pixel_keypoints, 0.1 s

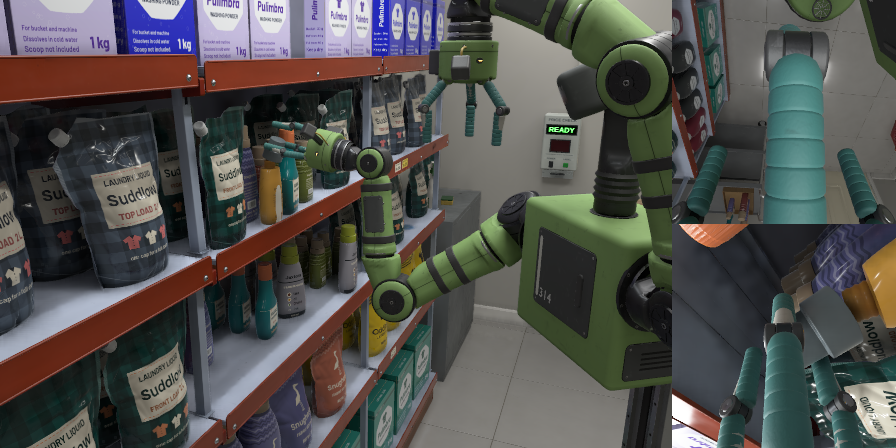R -129 -184 1301, -90 -26 34, -14 93 34, 45. L 193 -124 910, 0 96 27, 98 -5 17, 102. Camera 710, 0 -96 -27

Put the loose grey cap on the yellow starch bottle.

R484388502435352505434391502 L630253500
